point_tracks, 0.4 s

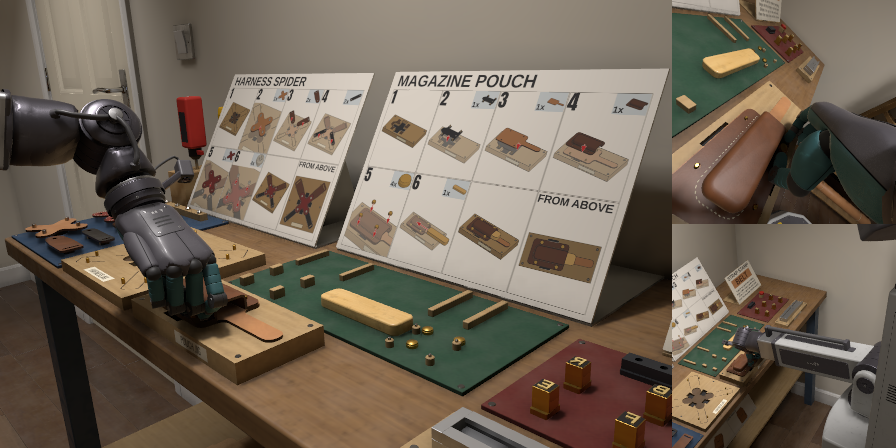R -158 108 691, 6 96 28, 71 15 -68, 3, tips 18 31 104, 19 64 104, 7 33 74, -8 29 68, -17 31 59. Base. Camera 306, -6 -96 -28
0: (178.7, 216.8, 0.657)
1: (187.3, 317.7, 0.699)
2: (198.6, 323.0, 0.683)
3: (0.018, 0.031, 0.104)
4: (0.019, 0.064, 0.104)
5: (0.007, 0.033, 0.074)
6: (-0.008, 0.029, 0.068)
7: (-0.017, 0.031, 0.059)
base: (0.000, 0.000, 0.000)

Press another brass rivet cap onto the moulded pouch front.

0: (178.0, 201.3, 0.653)
1: (185.2, 303.1, 0.696)
2: (199.5, 309.4, 0.677)
3: (0.018, 0.028, 0.104)
4: (0.017, 0.068, 0.106)
5: (0.007, 0.035, 0.082)
6: (-0.009, 0.031, 0.076)
7: (-0.018, 0.032, 0.069)
